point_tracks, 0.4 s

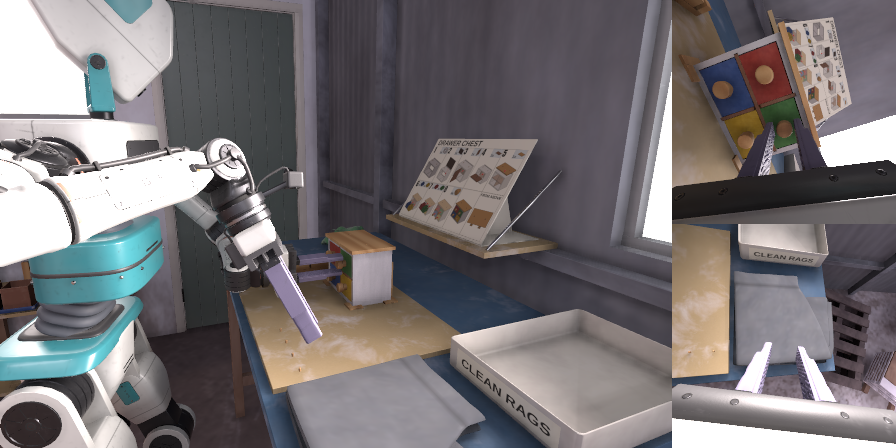R -39 147 555, 47 87 13, 16 6 -99, 40. L 3 107 1022, 94 -8 34, 6 -92 -38, 33. Base. Camera 448, 0 -98 -22
0: (266.8, 253.2, 0.539)
1: (306.1, 318.4, 0.585)
2: (309.9, 332.0, 0.525)
10: (292.1, 269.0, 0.981)
11: (336.7, 254.6, 1.012)
12: (335.5, 272.1, 1.032)
base: (0.000, 0.000, 0.000)

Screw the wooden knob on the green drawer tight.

0: (266.7, 253.0, 0.539)
1: (306.1, 318.3, 0.585)
2: (309.9, 331.9, 0.525)
10: (291.8, 269.1, 0.980)
11: (334.6, 256.1, 1.025)
12: (337.2, 271.1, 1.016)
